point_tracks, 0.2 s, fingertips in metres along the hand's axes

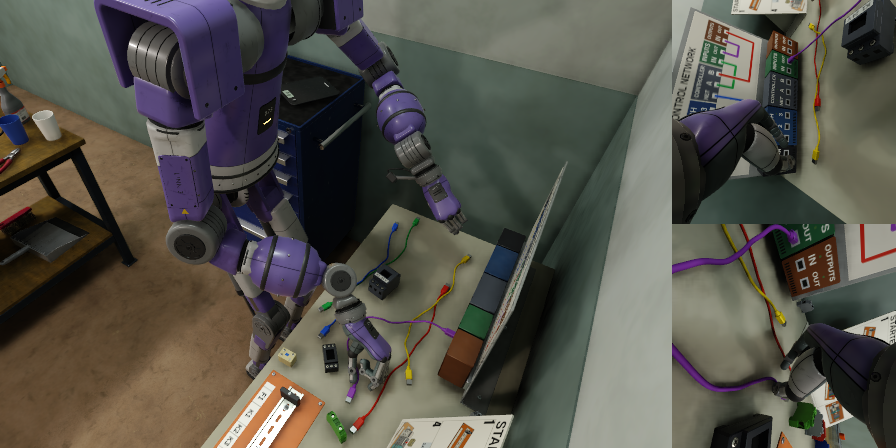R 57 327 871, -25 95 19, 92 30 -27, 13, tips 15 27 124, 15 66 125, 6 44 74, -10 40 66. L 296 5 1058, 54 52 66, -17 -69 70, 7, tips 15 -31 124, 15 -62 125, 6 -43 74, -10 -40 66. Base. Camera 1526, 2 -71 -70
0: (377.7, 328.0, 0.848)
1: (354.9, 376.8, 0.875)
2: (369.6, 383.1, 0.867)
3 thumb: (0.015, 0.027, 0.124)
4 index: (0.015, 0.066, 0.125)
5 middle: (0.006, 0.044, 0.074)
6 ring: (-0.010, 0.040, 0.066)
10: (433.7, 198.3, 0.979)
11: (450.2, 221.3, 1.067)
12: (454.1, 228.7, 1.048)
13 thumb: (0.015, -0.031, 0.124)
14 index: (0.015, -0.062, 0.125)
15 middle: (0.006, -0.043, 0.074)
16 ring: (-0.010, -0.040, 0.066)
base: (0.000, 0.000, 0.000)

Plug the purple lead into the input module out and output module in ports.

0: (375.8, 329.3, 0.846)
1: (352.1, 377.5, 0.874)
2: (366.5, 384.2, 0.865)
3 thumb: (0.016, 0.027, 0.124)
6 ring: (-0.010, 0.040, 0.067)
